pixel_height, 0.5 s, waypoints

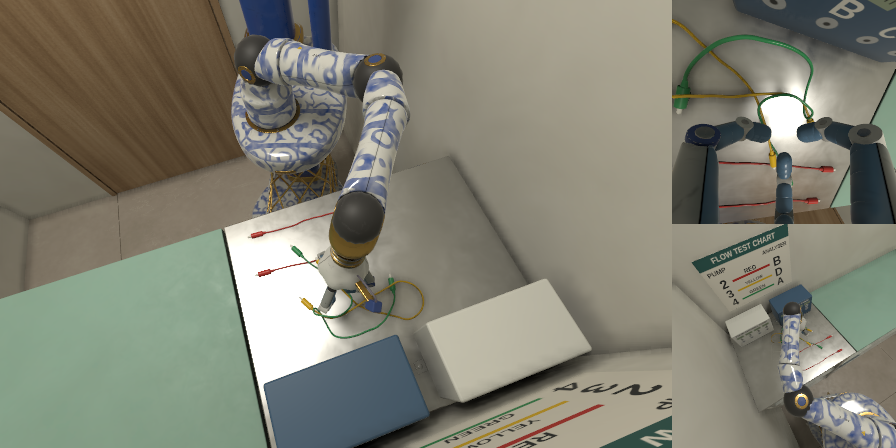R -27 664 163, -16 97 -17, -99 -17 -2, 32, tips 0 -24 132, 21 12 132, -21 12 132. Base. Camera 731, -4 90 43, 100 4 0

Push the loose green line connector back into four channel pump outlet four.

R347287067499416501501t500499500i500501500m500500500
